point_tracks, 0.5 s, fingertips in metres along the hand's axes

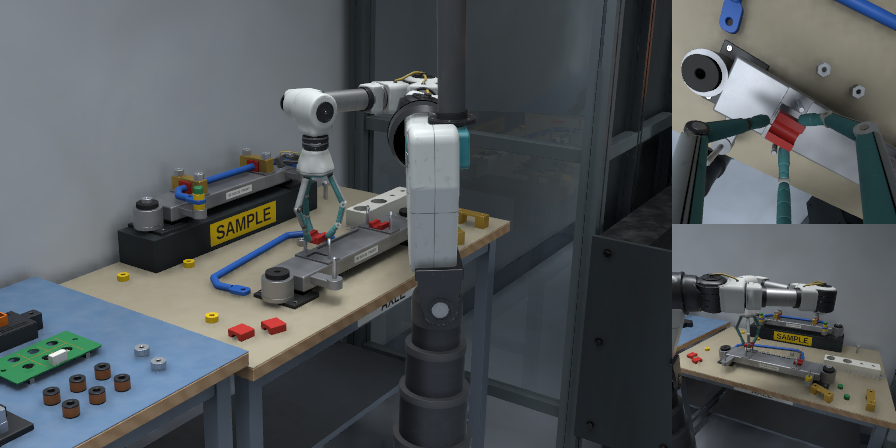R -47 23 2154, 0 95 32, 59 -26 77, 42, tips 0 -27 199, 24 13 199, -24 14 200. Base. Camera 1648, 0 -95 -32
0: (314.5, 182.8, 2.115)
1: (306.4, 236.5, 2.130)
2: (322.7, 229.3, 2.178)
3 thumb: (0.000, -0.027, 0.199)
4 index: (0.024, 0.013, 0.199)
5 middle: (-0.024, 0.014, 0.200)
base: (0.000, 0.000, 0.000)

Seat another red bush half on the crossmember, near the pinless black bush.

0: (315.0, 193.8, 2.125)
1: (309.2, 246.3, 2.145)
2: (321.5, 240.6, 2.181)
4 index: (0.013, 0.012, 0.197)
5 middle: (-0.013, 0.012, 0.198)
